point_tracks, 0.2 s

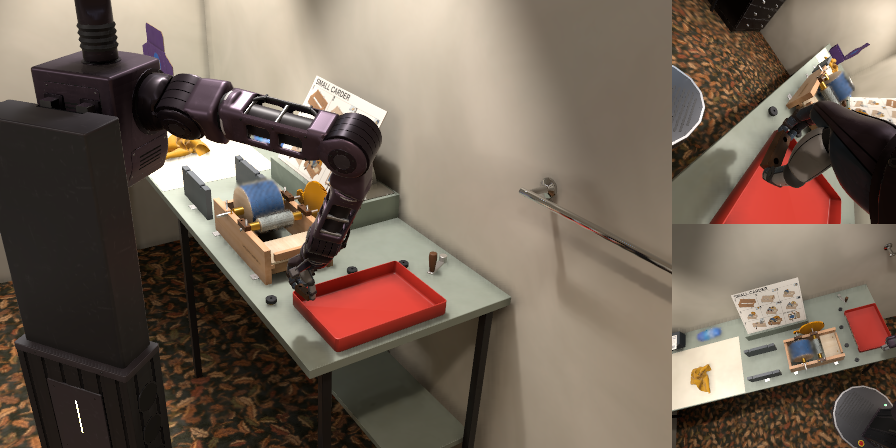R -69 145 1507, 12 83 54, -59 -38 71, 47, tips 12 11 104, 20 70 105, 5 70 105, -8 34 49, -18 34 44. Base. Camera 963, 1 -88 -47
0: (295.4, 244.3, 1.442)
1: (312.0, 295.6, 1.483)
2: (295.2, 282.1, 1.531)
3: (0.012, 0.011, 0.104)
4: (0.020, 0.070, 0.105)
5: (0.005, 0.070, 0.105)
6: (-0.008, 0.034, 0.049)
7: (-0.018, 0.034, 0.044)
base: (0.000, 0.000, 0.000)

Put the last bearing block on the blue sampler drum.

0: (295.7, 218.9, 1.435)
1: (309.9, 269.9, 1.482)
2: (296.8, 259.7, 1.519)
3: (0.014, 0.035, 0.099)
4: (0.019, 0.059, 0.104)
5: (0.005, 0.058, 0.103)
6: (-0.008, 0.034, 0.048)
7: (-0.018, 0.035, 0.043)
